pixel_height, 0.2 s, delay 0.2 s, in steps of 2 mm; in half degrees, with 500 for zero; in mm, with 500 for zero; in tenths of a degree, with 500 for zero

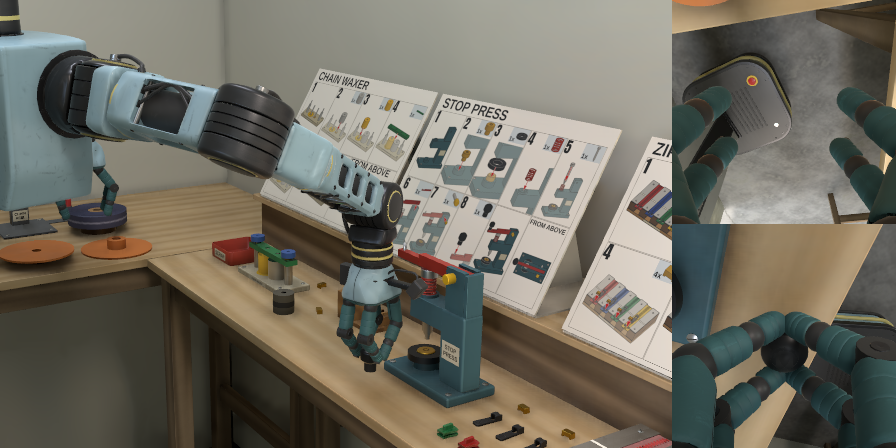R 54 567 1347, 0 100 0, -62 0 -78, 0, tips 19 -6 129, 19 7 129, -19 7 130, -19 -5 130. L -480 493 1858, 0 100 1, 92 0 39, 62, tips 19 39 131, 19 -39 131, -19 -39 131, -19 40 131. Base. Camera 1432, 0 27 96, 100 -1 0

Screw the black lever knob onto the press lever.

R370344436500490500500t499508497i500485492m500483491r500517490 L084208470500500500501t500500500i500500500m500500500r500500500
